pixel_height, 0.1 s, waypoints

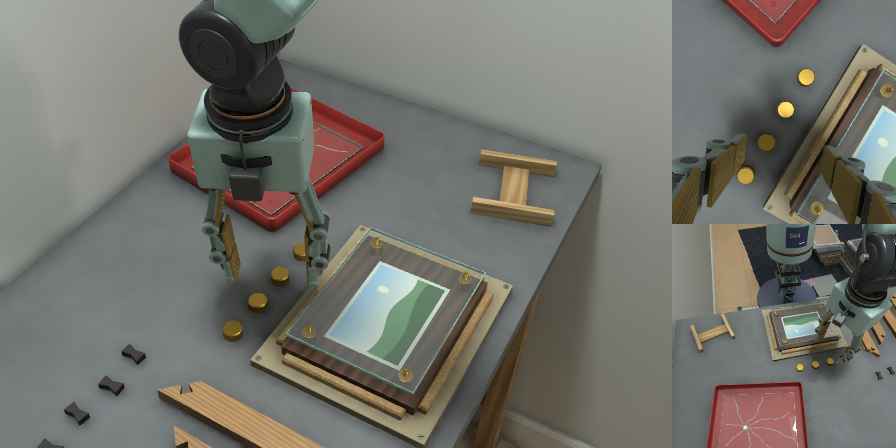R -64 724 714, 6 100 6, 99 -5 -11, 90. Camera 808, 2 68 74, 100 -2 0

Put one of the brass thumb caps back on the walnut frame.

R261271068495494505475
